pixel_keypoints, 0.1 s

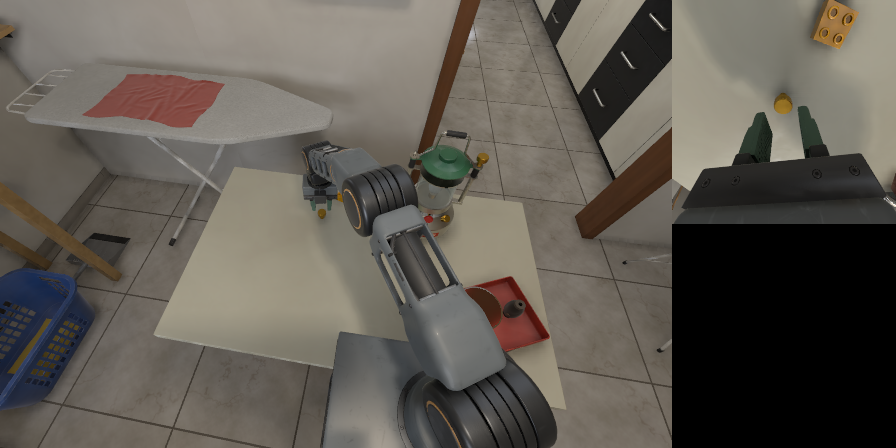R -43 -62 937, 0 57 82, 100 -2 1, 35. Base. Camera 812, 0 -56 -83

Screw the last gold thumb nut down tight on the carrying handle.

R483432513476472512493471512 B500500500
